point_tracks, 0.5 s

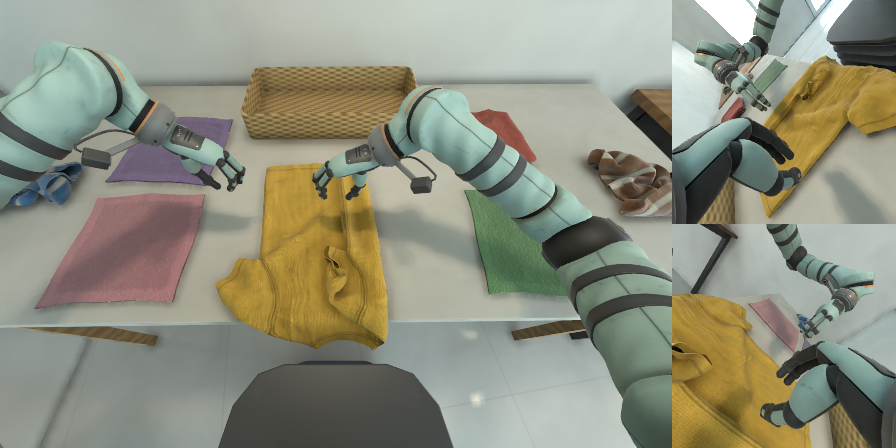R 2 -57 462, -20 50 85, -98 -10 -17, 35, tips 12 15 104, 18 63 105, 3 64 105. L -209 -72 447, -1 51 86, -100 0 -1, 14, tips 14 -29 103, 18 -53 104, 3 -58 105. Base. Head 0 45. Camera 468, 0 -51 -86
0: (352.2, 144.6, 0.361)
1: (350.1, 195.0, 0.467)
2: (321.6, 191.4, 0.457)
3: (0.012, 0.015, 0.104)
4: (0.018, 0.063, 0.105)
5: (0.003, 0.064, 0.105)
10: (188.0, 128.4, 0.344)
11: (212.1, 183.8, 0.447)
12: (230.6, 183.9, 0.447)
13: (0.014, -0.029, 0.103)
14: (0.018, -0.053, 0.104)
15: (0.003, -0.058, 0.105)
base: (0.000, 0.000, 0.000)
head: (-0.001, 0.780)

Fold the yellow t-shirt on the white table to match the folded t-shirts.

0: (364.9, 191.7, 0.335)
1: (357.9, 234.0, 0.441)
2: (328.0, 230.8, 0.430)
3: (0.013, 0.015, 0.104)
10: (214.7, 111.5, 0.397)
11: (228.4, 164.1, 0.501)
12: (250.0, 164.1, 0.501)
13: (0.013, -0.021, 0.105)
14: (0.018, -0.058, 0.106)
15: (0.003, -0.058, 0.104)
head: (0.001, 0.779)
